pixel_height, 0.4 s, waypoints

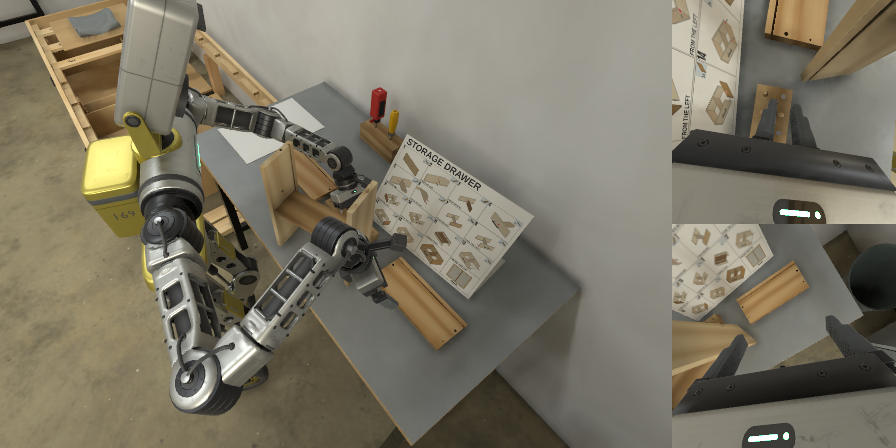R 92 686 372, 45 88 13, 29 0 -96, 110. L 74 924 696, 32 82 -47, -83 0 -56, 20. Base. Camera 1001, 0 80 60, 100 0 0

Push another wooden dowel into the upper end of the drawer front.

R380277314 L359225055501500501500 B500500500
